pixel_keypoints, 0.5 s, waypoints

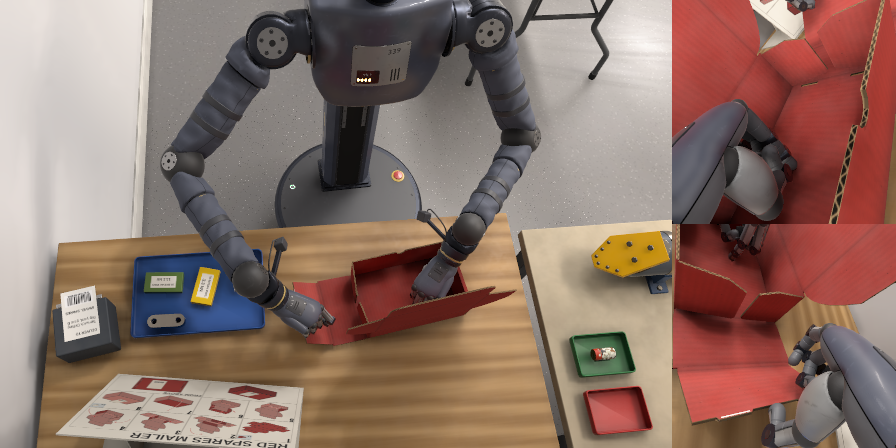R -62 214 1352, 3 42 91, 93 32 -18, 29, tips 17 17 107, 16 77 107, 6 44 75, -10 40 66, -21 39 60. L 192 178 1430, -18 57 80, 57 -61 56, 0, tips 21 -44 81, 18 -44 122, 6 -43 75, -10 -40 66, -22 -39 60. Base. Camera 1383, 4 -41 -91

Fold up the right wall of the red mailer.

R495594464486614467509627466t502501499i500500501m500500500r500499501l500500500 L592575513580605514576613514t500499499i500499500m500500500r500500500l501500499 B500500500
